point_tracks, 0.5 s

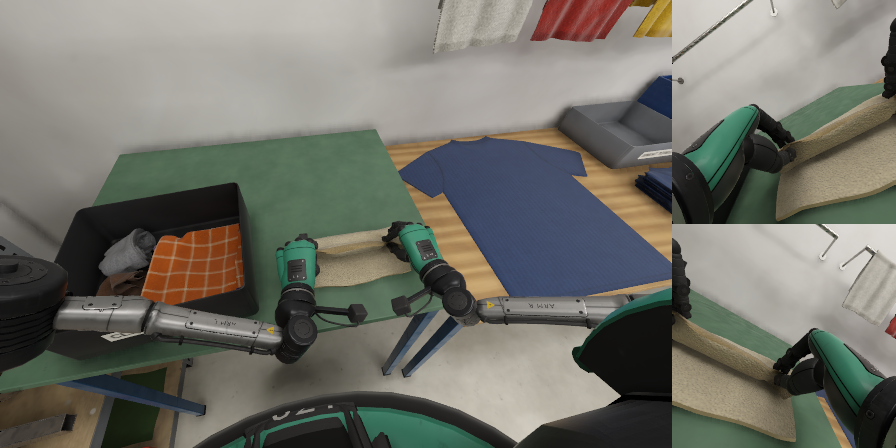R 125 36 626, -31 -1 95, -14 -99 -6, 2, tips 13 33 126, 23 49 125, 6 52 126, -10 43 56, -22 42 51. L -55 60 601, 4 -7 100, 13 99 6, 5, tips 18 -34 124, 24 -54 127, 6 -54 126, -10 -43 56, -22 -42 51. Base. Head -11 49. Camera 1411, 1 -64 -77
0: (419.5, 242.8, 0.511)
1: (389.0, 243.2, 0.626)
2: (387.7, 233.8, 0.625)
3: (0.013, 0.033, 0.126)
4: (0.023, 0.049, 0.125)
5: (0.006, 0.052, 0.126)
6: (-0.010, 0.043, 0.056)
7: (-0.022, 0.042, 0.051)
10: (301.7, 261.0, 0.482)
11: (311.0, 255.2, 0.602)
12: (309.5, 244.5, 0.601)
13: (0.018, -0.034, 0.124)
14: (0.024, -0.054, 0.127)
15: (0.006, -0.054, 0.126)
16: (-0.010, -0.043, 0.056)
17: (-0.022, -0.042, 0.051)
base: (0.000, 0.000, 0.000)
head: (-0.199, 0.848)

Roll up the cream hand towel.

0: (420.0, 246.5, 0.511)
1: (389.3, 245.7, 0.625)
2: (388.2, 237.3, 0.624)
3: (0.017, 0.057, 0.118)
4: (0.021, 0.041, 0.121)
5: (0.005, 0.042, 0.121)
6: (-0.010, 0.044, 0.055)
10: (302.0, 264.6, 0.481)
11: (311.2, 257.0, 0.601)
12: (309.9, 248.3, 0.600)
13: (0.017, -0.053, 0.118)
14: (0.020, -0.039, 0.121)
15: (0.005, -0.044, 0.121)
17: (-0.021, -0.042, 0.051)
